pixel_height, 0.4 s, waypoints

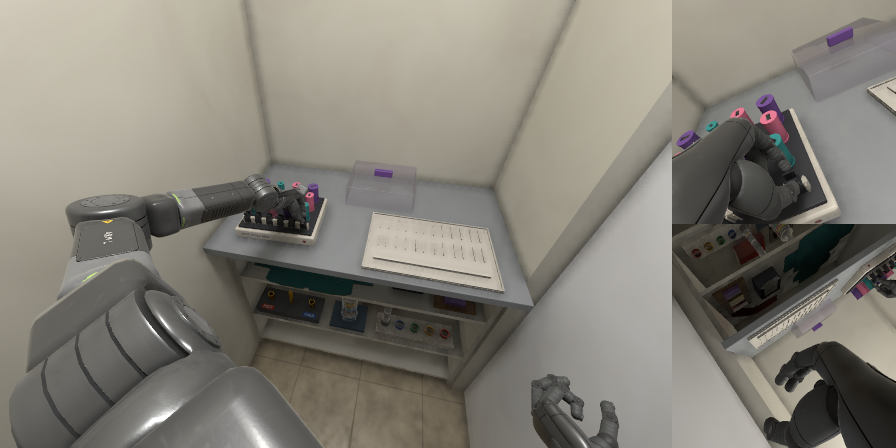R 390 494 156, 78 0 63, -57 42 71, 37, tips 15 20 124, 23 73 126, 7 73 125, -10 40 66, -21 39 60. L -105 559 682, 28 96 8, -13 12 -98, 5, tips 16 -34 124, 16 -63 125, 7 -45 63, -10 -43 56, -22 -42 51. Base. Head 44 41. Camera 656, 0 65 76, 100 0 0

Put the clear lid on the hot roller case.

R582397162500500500501t500500500i500501500m500500500r500500500l500500499 L311202154497504506523t499519500i499482500m500502508r500501504l500502505 B500500500
